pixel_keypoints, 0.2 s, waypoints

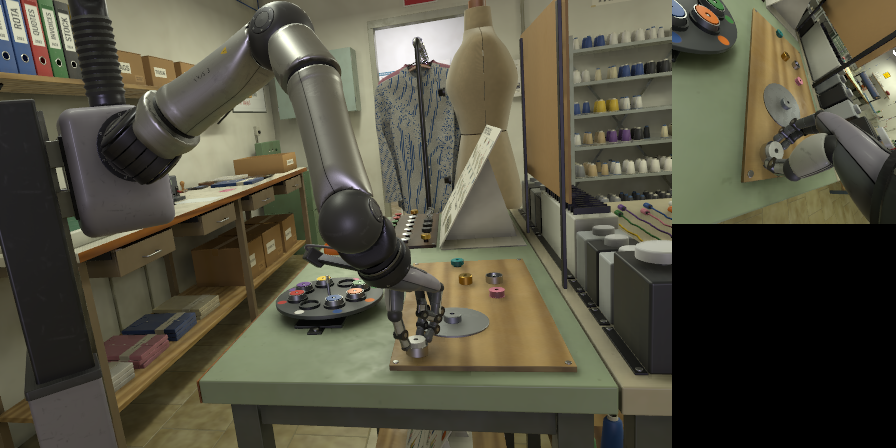R 104 147 632, 11 97 20, 78 -21 59, 22, tips 13 22 105, 20 56 106, 5 56 105, -8 36 47. Base. Camera 304, -11 -97 -20

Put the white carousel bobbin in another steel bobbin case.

R570535500565676496590657504t500495500i500505500m500506500r500500502 B500500500
